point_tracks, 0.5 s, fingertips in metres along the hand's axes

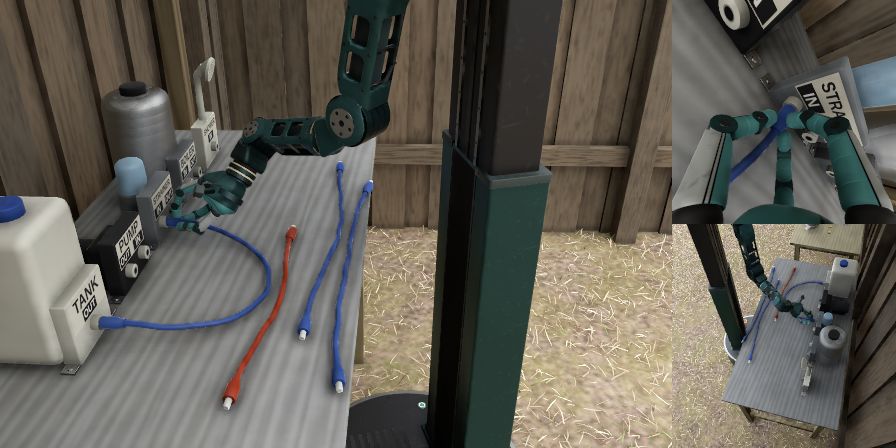R -322 -12 1333, -81 46 37, -19 -80 57, 17, tips 0 -18 151, 11 6 149, -17 10 151. Base. Camera 686, -3 -87 -49
0: (223.8, 189.7, 1.289)
1: (181.6, 224.2, 1.323)
2: (180.6, 210.3, 1.344)
3 thumb: (0.000, -0.018, 0.151)
4 index: (0.011, 0.006, 0.149)
5 middle: (-0.017, 0.010, 0.151)
base: (0.000, 0.000, 0.000)

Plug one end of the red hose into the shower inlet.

0: (224.1, 188.8, 1.288)
1: (182.4, 231.0, 1.311)
2: (180.4, 202.1, 1.354)
3 thumb: (0.000, -0.037, 0.152)
4 index: (0.032, 0.018, 0.152)
5 middle: (-0.032, 0.018, 0.152)
